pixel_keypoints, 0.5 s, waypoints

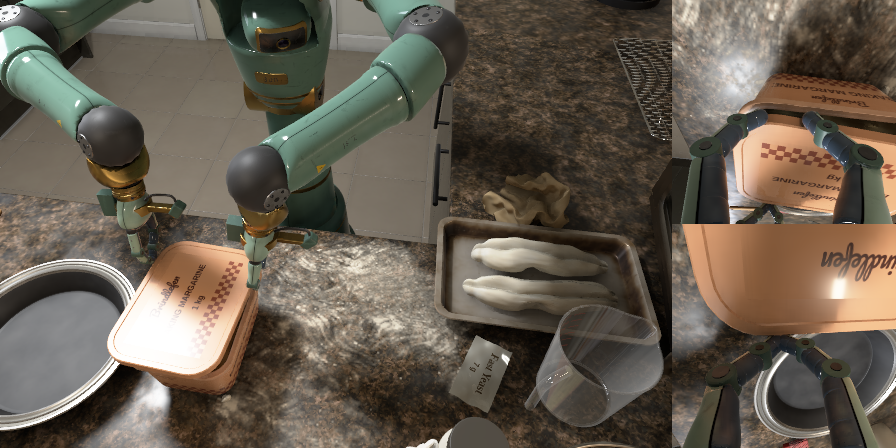R -243 44 644, 4 82 57, -13 57 -81, 0, tips 0 -5 96, 0 1 96. L -99 62 627, -13 62 77, -12 76 -64, 21, tips 0 17 96, 0 -15 97. Camera 612, -2 -67 -74

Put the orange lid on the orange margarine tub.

R293433499324540505317558500t500511494i500484490 L425476512422582516427547510t500497500i500501500
